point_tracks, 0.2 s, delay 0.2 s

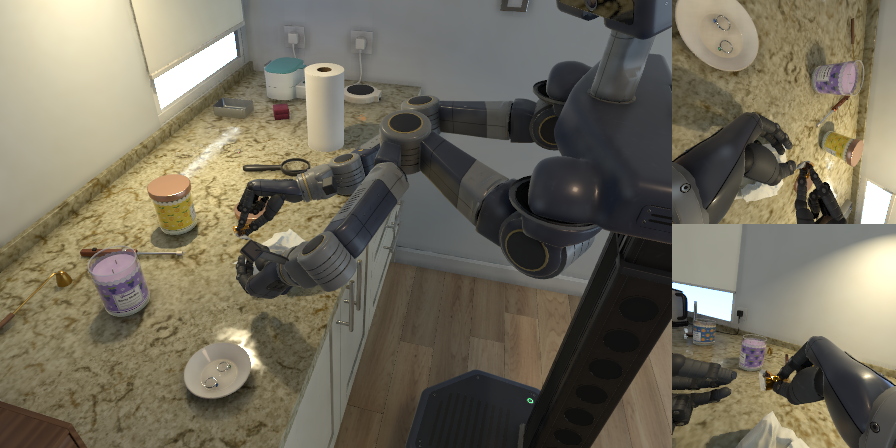R -186 5 935, -58 81 9, -81 -56 -17, 0, tips 15 36 125, 18 49 125, 6 45 63, -10 43 56, -22 42 51. L -160 57 870, -42 -45 79, 43 -86 -26, 16, tips 15 -31 125, 23 -62 125, 6 -62 126, -10 -40 66, -21 -39 59. Base. Camera 678, -1 -80 -61
0: (276.0, 176.1, 0.924)
1: (246.3, 228.3, 0.936)
2: (237.8, 222.7, 0.933)
3: (0.015, 0.036, 0.125)
4: (0.018, 0.049, 0.125)
5: (0.006, 0.045, 0.063)
6: (-0.010, 0.043, 0.056)
7: (-0.022, 0.042, 0.051)
10: (268.6, 289.9, 0.775)
11: (252.4, 245.5, 0.865)
12: (245.0, 261.7, 0.874)
13: (0.015, -0.031, 0.125)
14: (0.023, -0.062, 0.125)
15: (0.006, -0.062, 0.126)
16: (-0.010, -0.040, 0.066)
17: (-0.021, -0.039, 0.059)
base: (0.000, 0.000, 0.000)

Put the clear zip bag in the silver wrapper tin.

0: (276.0, 180.0, 0.927)
1: (243.4, 230.7, 0.934)
2: (235.2, 224.6, 0.931)
3: (0.016, 0.055, 0.118)
4: (0.020, 0.034, 0.118)
6: (-0.010, 0.042, 0.056)
10: (264.6, 284.0, 0.793)
11: (248.5, 241.0, 0.882)
12: (241.5, 257.0, 0.892)
13: (0.015, -0.032, 0.125)
14: (0.024, -0.062, 0.125)
16: (-0.010, -0.040, 0.067)
